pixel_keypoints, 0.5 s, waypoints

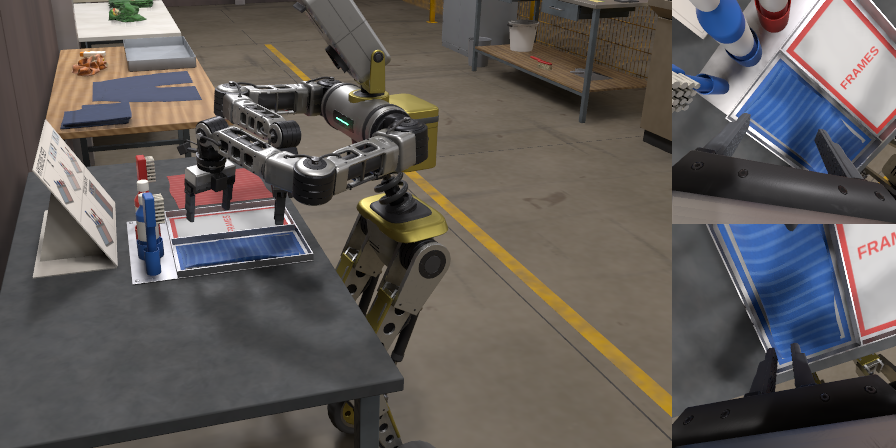R -138 -16 1828, -10 92 39, -14 -40 91, 20. L -304 -33 1805, -14 83 54, 73 -28 62, 90. Base. Camera 1680, 0 -91 -40

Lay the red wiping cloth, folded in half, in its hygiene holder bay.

R446419500 L375412501391468500353487501 B500500343
